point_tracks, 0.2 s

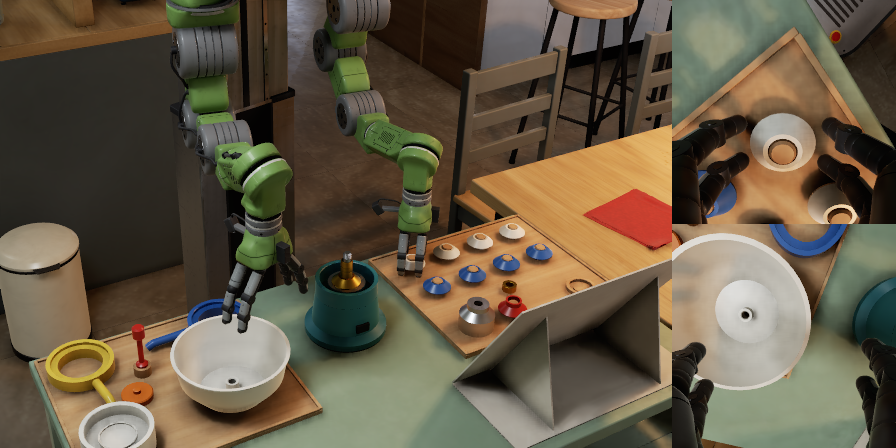R -120 132 1603, -1 85 53, 66 -39 64, 126, tips 18 -74 147, 18 74 147, -18 74 147, -18 -74 147. L 162 77 1998, -2 85 53, 16 -52 84, 63, tips 18 39 147, 18 -39 147, -18 -39 147, -18 39 147. Base. Camera 1144, 2 -85 -53
0: (263.4, 241.5, 1.539)
1: (234.1, 319.7, 1.556)
2: (294.4, 281.9, 1.650)
3: (0.018, -0.074, 0.147)
4: (0.018, 0.074, 0.147)
5: (-0.018, 0.074, 0.147)
6: (-0.018, -0.074, 0.147)
10: (414.6, 211.0, 1.934)
11: (412.7, 248.6, 2.032)
12: (409.0, 269.9, 1.963)
13: (0.018, 0.039, 0.147)
14: (0.018, -0.039, 0.147)
15: (-0.018, -0.039, 0.147)
16: (-0.018, 0.039, 0.147)
base: (0.000, 0.000, 0.000)

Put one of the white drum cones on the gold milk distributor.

0: (263.5, 241.2, 1.540)
1: (234.2, 319.4, 1.556)
2: (294.5, 281.7, 1.650)
10: (414.4, 211.2, 1.935)
11: (412.7, 248.8, 2.033)
12: (409.0, 270.3, 1.963)
13: (0.018, 0.040, 0.147)
14: (0.018, -0.040, 0.147)
